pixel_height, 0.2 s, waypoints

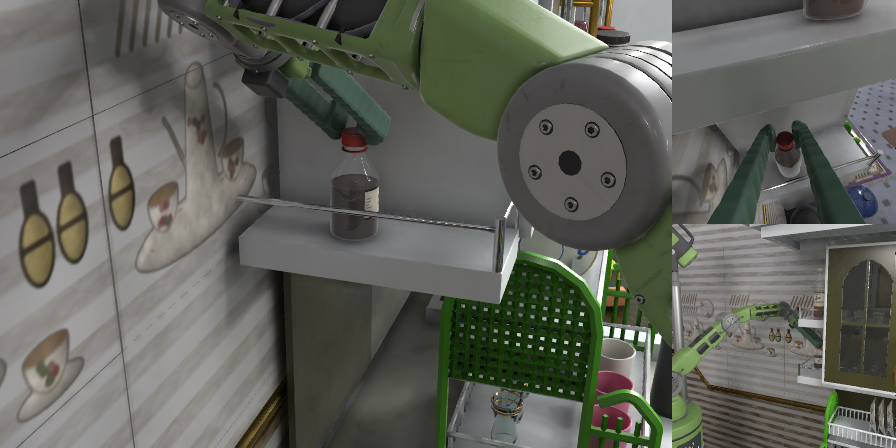R 18 286 975, 39 59 71, 88 0 -48, 30. Camera 432, 0 39 92, 100 1 0

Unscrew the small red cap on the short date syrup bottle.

R352120146500500500489
